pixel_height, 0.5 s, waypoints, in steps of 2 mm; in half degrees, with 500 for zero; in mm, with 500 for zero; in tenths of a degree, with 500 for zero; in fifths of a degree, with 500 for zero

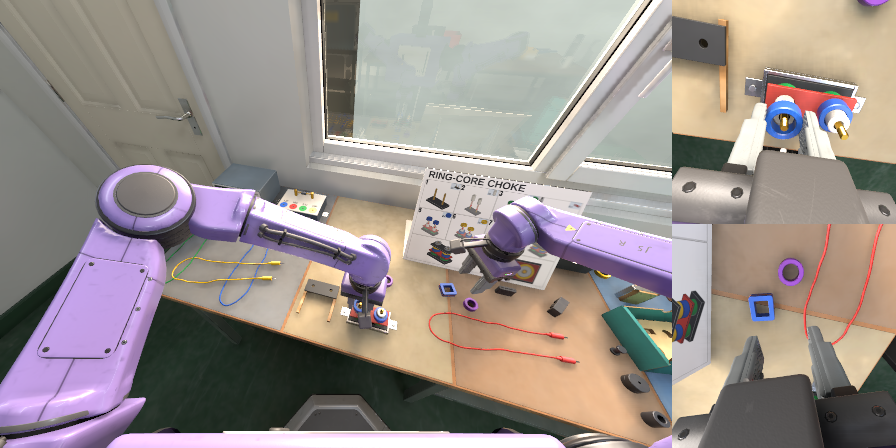R 341 506 282, 0 100 0, 14 0 -99, 46. L 62 562 241, 0 100 0, 96 0 -28, 35. Base. Head 0 47. Camera 1390, 0 73 68, 100 0 0

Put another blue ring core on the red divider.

R471279442499500500500 L359306408500500500490 B500500500 E501500
